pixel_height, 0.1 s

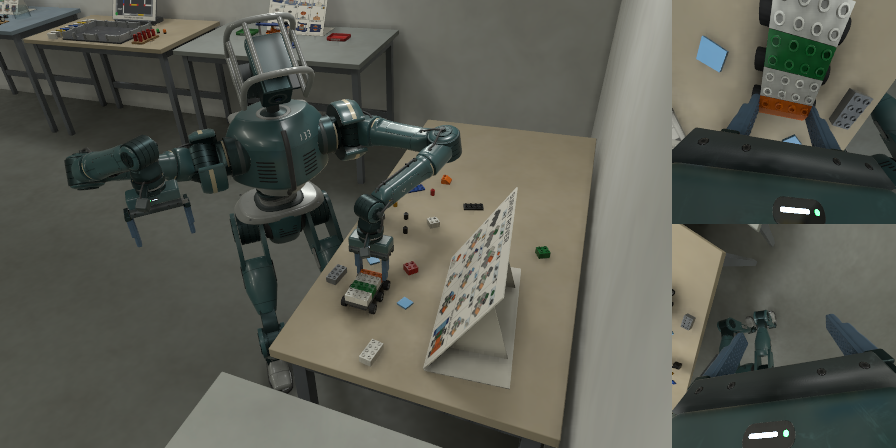R -443 690 982, 0 100 0, -94 0 -35, 110. L 31 947 1106, 0 100 0, -90 0 44, 62. Base. Camera 996, -4 58 82, 100 7 0

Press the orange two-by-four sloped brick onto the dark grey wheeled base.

R165233306 L371272047501500500512
